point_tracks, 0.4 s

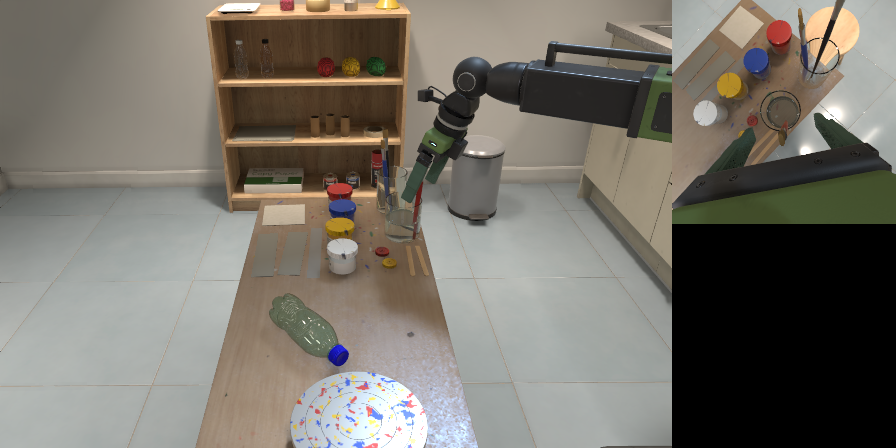R 179 -81 1178, -28 73 63, 56 -40 72, 100. Camera 644, -1 -87 -49
0: (442.4, 138.0, 1.103)
1: (406.4, 195.2, 1.135)
2: (432.2, 175.1, 1.221)

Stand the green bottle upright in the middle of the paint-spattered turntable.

0: (446.6, 143.0, 1.079)
1: (410.0, 201.4, 1.111)
2: (436.4, 180.5, 1.197)
